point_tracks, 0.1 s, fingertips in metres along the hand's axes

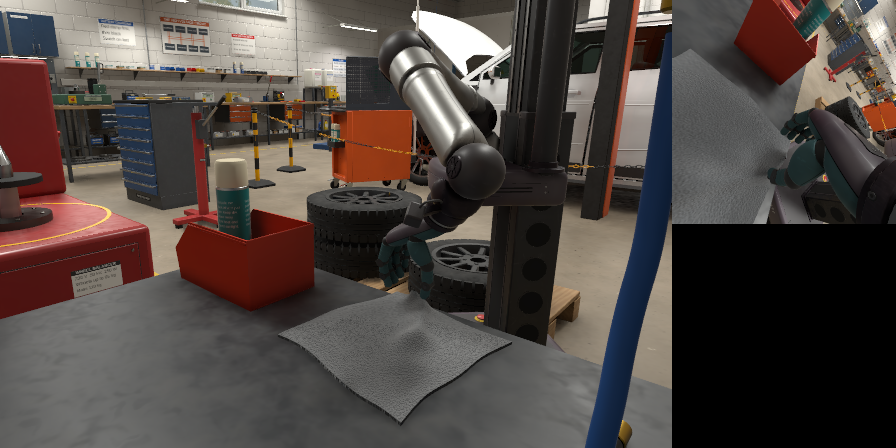R 118 102 781, 8 93 35, -69 -21 70, 57, tips 15 11 124, 21 83 125, 4 83 125, -13 83 122, -27 85 109. Camera 346, 0 -97 -26
0: (403.9, 216.7, 0.738)
1: (424.7, 291.1, 0.754)
2: (388.2, 277.4, 0.807)
3 thumb: (0.015, 0.011, 0.124)
4 index: (0.021, 0.083, 0.125)
5 middle: (0.004, 0.083, 0.125)
6 ring: (-0.013, 0.083, 0.122)
7 little: (-0.027, 0.085, 0.109)

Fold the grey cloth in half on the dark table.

0: (403.2, 222.1, 0.745)
1: (423.4, 296.8, 0.756)
2: (391.5, 281.1, 0.817)
6 ring: (-0.012, 0.083, 0.122)
